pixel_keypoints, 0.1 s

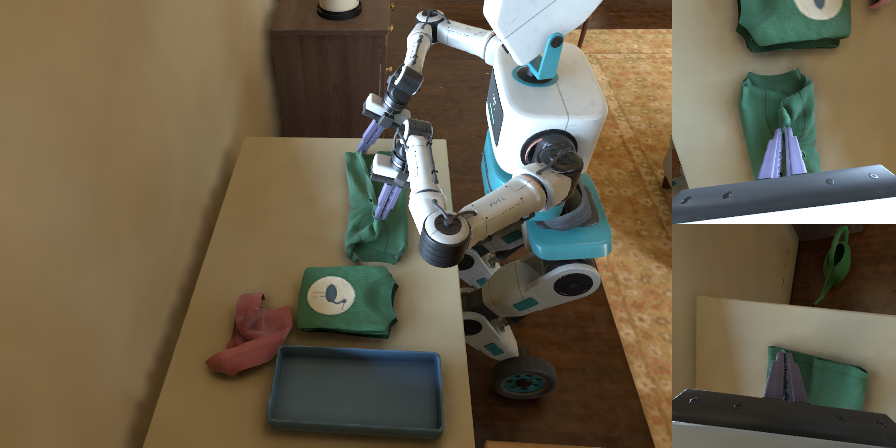R 79 -226 1612, -45 60 67, 89 36 27, 3. L 116 -29 1383, -23 66 71, -97 -22 -12, 6. Base. Camera 1790, -5 -70 -72

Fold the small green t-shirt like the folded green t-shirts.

R550346505523385502532392505 L564440511541487510554491511 B500500500
